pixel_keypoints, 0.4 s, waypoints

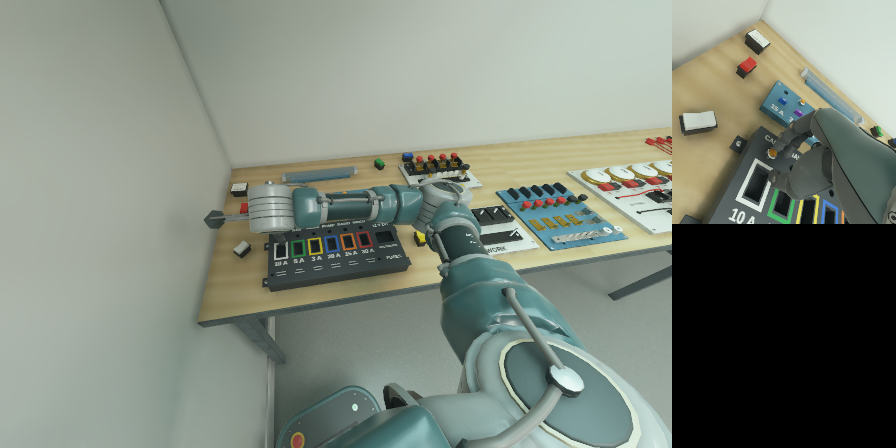R -137 27 576, 0 65 76, -17 -75 64, 23, tips 15 28 125, 24 66 127, 7 65 125, -10 40 66, -22 40 59. Base. Camera 515, 0 -66 -75

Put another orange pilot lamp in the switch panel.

R443400676451457657451446643t500499500i500499499m500500500r500500500l500500500 B500500500
